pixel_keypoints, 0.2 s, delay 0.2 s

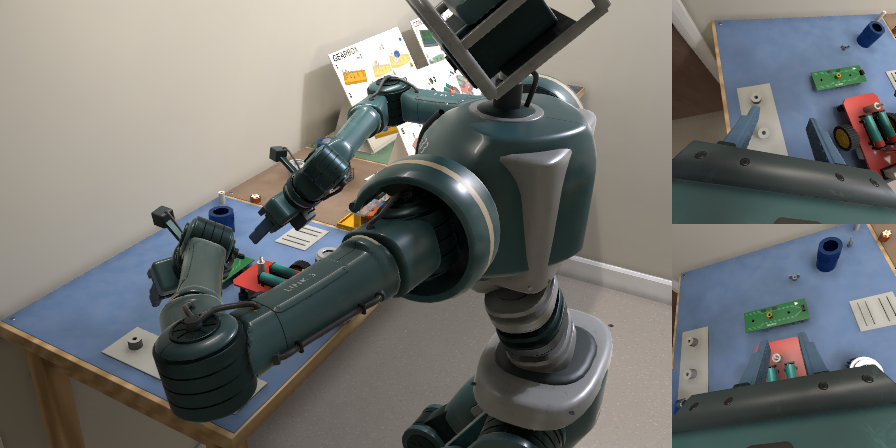R -133 13 1293, -56 51 65, 53 -39 75, 39. L -253 108 1115, -38 39 84, 83 -25 50, 66. Base. Camera 745, 0 -88 -47

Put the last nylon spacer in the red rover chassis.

R450413569408469565428451566 L358561500 B500500500
